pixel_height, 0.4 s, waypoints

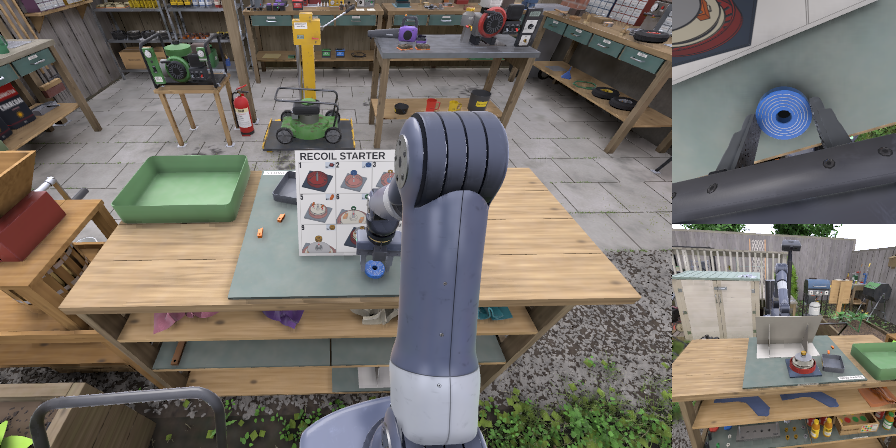R 107 645 495, -1 100 0, 100 1 -5, 54. Base. Camera 690, 0 70 72, 100 0 0

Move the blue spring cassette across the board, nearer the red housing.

R388232151500500500491
